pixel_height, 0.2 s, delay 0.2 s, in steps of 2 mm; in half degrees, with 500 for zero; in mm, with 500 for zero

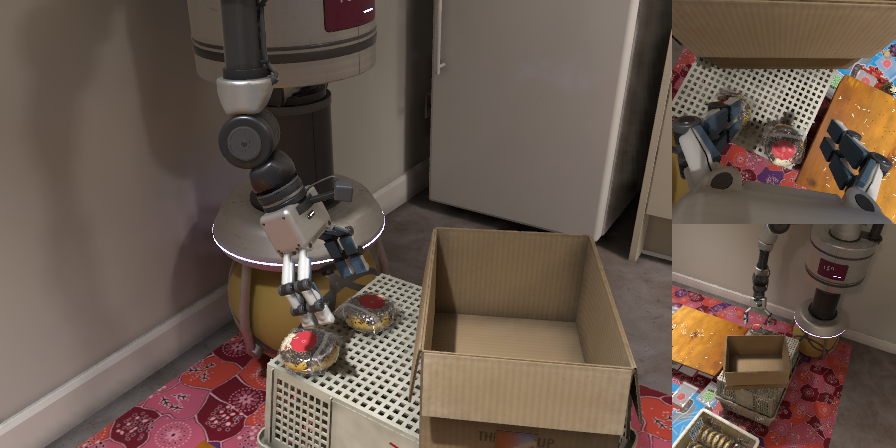R -18 514 781, 41 90 -13, -40 5 -91, 116. Camera 964, -2 45 89, 100 4 0

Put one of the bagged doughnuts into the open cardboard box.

R304319203495496500500
